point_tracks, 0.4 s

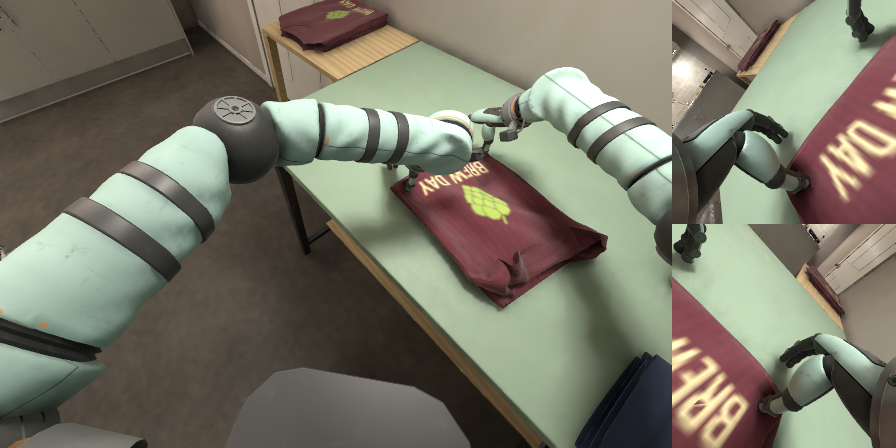R 320 -188 641, 3 53 85, -47 -74 48, 57, tips 12 5 105, 18 74 106, 3 74 105. L 144 -107 597, 4 52 85, 34 79 -50, 57, tips 13 -5 105, 18 -74 105, 3 -74 105. Base. Camera 477, -3 -53 -85
0: (492.5, 97.7, 0.539)
1: (481.0, 154.2, 0.622)
2: (458.2, 134.9, 0.660)
3: (0.012, 0.005, 0.105)
4: (0.018, 0.074, 0.106)
5: (0.003, 0.074, 0.105)
10: (410.9, 130.6, 0.495)
11: (408.2, 187.2, 0.578)
12: (392.2, 162.9, 0.616)
13: (0.013, -0.005, 0.105)
14: (0.018, -0.074, 0.105)
15: (0.003, -0.074, 0.105)
base: (0.000, 0.000, 0.000)

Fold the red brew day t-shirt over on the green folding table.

0: (491.6, 97.4, 0.541)
1: (480.1, 153.7, 0.624)
2: (457.7, 134.6, 0.661)
3: (0.013, 0.006, 0.104)
10: (410.2, 130.3, 0.496)
11: (407.5, 186.6, 0.580)
12: (391.8, 162.7, 0.618)
13: (0.013, -0.006, 0.105)
